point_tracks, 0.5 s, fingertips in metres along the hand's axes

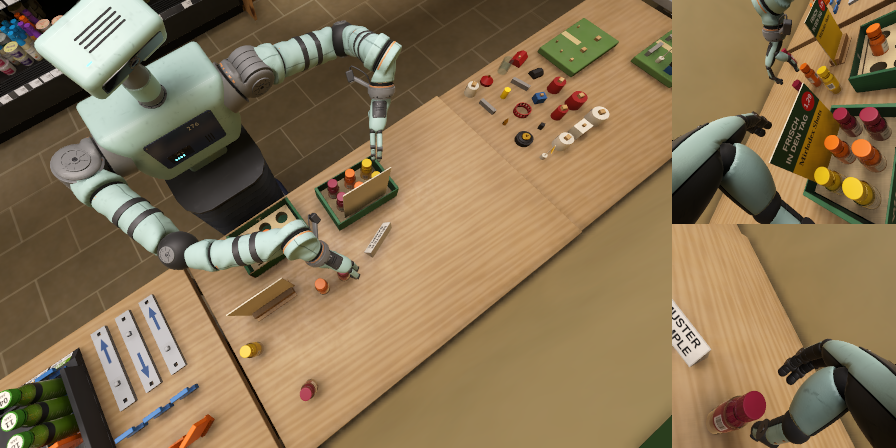R 17 117 815, 7 32 95, 91 38 -19, 54, tips 13 6 104, 18 72 105, 3 73 105. L 104 -236 827, 6 32 95, 0 -95 32, 81, tips 13 31 89, 18 -110 90, 3 -111 91. Base. Camera 956, -6 -32 -95
0: (338.9, 256.9, 0.701)
1: (329.0, 260.7, 0.822)
2: (353.8, 271.8, 0.808)
3 thumb: (0.013, 0.006, 0.104)
4 index: (0.018, 0.072, 0.105)
5 middle: (0.003, 0.073, 0.105)
10: (376.1, 107.3, 0.714)
11: (372.4, 121.7, 0.844)
12: (373.8, 153.1, 0.811)
13 thumb: (0.013, 0.031, 0.089)
14 index: (0.018, -0.110, 0.090)
15 middle: (0.003, -0.111, 0.091)
base: (0.000, 0.000, 0.000)

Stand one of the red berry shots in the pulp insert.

0: (340.1, 259.0, 0.736)
1: (332.2, 263.2, 0.855)
2: (352.5, 272.3, 0.843)
3 thumb: (0.013, 0.012, 0.104)
4 index: (0.018, 0.067, 0.105)
5 middle: (0.003, 0.068, 0.105)
10: (376.4, 107.2, 0.714)
11: (372.6, 121.7, 0.844)
12: (374.0, 153.1, 0.812)
